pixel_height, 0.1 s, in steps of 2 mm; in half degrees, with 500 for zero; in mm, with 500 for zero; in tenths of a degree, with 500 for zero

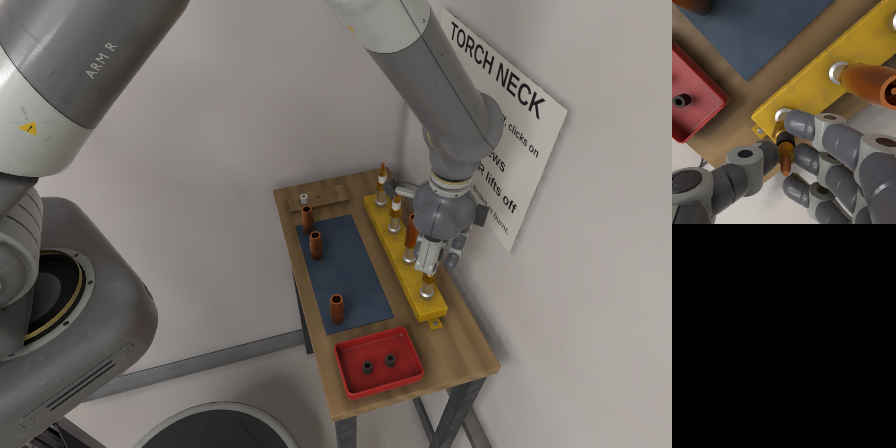R 155 607 481, 0 100 -1, 48 1 88, 10, tips 0 -16 176, 30 9 176, 0 17 178, -30 11 176. Base. Camera 1611, -2 73 69, 100 3 0

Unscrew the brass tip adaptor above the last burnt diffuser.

R433257503501442501490t500509496i500500500m500491497r500500500 B500500500
